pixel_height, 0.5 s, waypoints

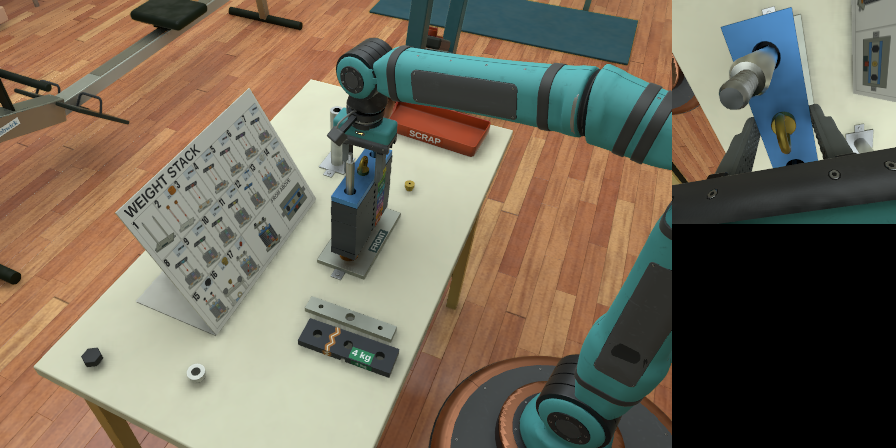R 51 720 869, 0 100 0, -90 0 43, 54. Base. Camera 914, 0 71 71, 100 0 0

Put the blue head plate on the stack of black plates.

R363167200500501501490 B500500500
